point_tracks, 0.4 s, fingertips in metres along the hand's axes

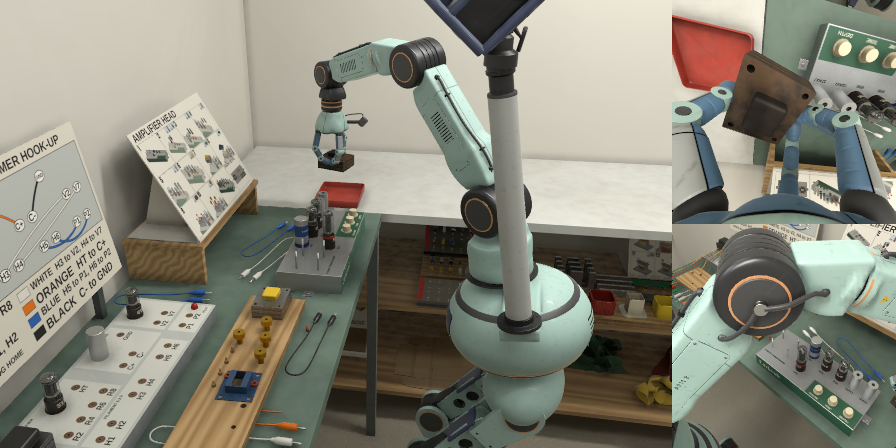R -12 -184 1869, 0 91 41, -49 36 -79, 50, tips 0 -62 146, 10 16 141, -5 17 140. Base. Camera 1668, -1 -91 -42
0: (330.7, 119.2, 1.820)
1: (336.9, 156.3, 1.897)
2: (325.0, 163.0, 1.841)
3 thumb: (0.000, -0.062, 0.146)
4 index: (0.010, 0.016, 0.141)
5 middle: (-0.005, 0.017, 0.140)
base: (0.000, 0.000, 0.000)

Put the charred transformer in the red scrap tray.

0: (336.9, 127.4, 1.917)
1: (339.8, 162.5, 1.991)
2: (334.7, 168.4, 1.944)
3 thumb: (0.000, -0.010, 0.133)
4 index: (0.008, -0.016, 0.129)
5 middle: (-0.001, -0.017, 0.126)
base: (0.000, 0.000, -0.001)
